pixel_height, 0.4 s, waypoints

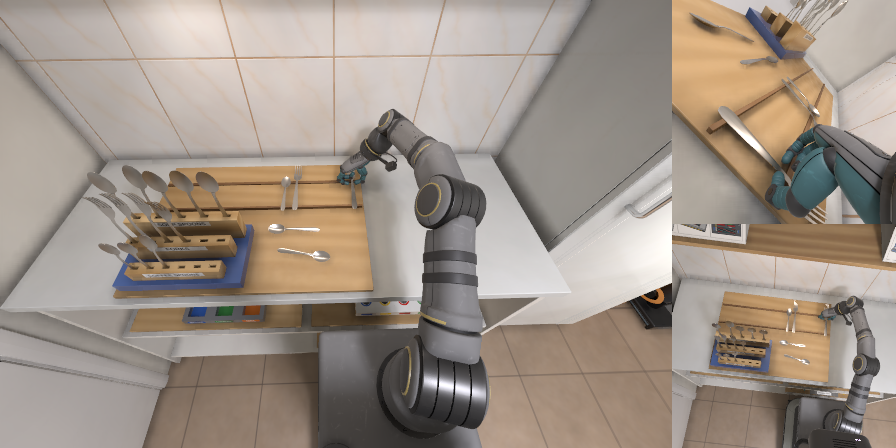R 49 575 583, 5 100 3, -100 5 -3, 7, tips 15 26 90, 15 53 92, 6 37 62. Base. Head -2 53. Camera 595, 0 80 60, 100 0 0

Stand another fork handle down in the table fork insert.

R351185015500500500494t500505500i501491500m500500500 B500500500
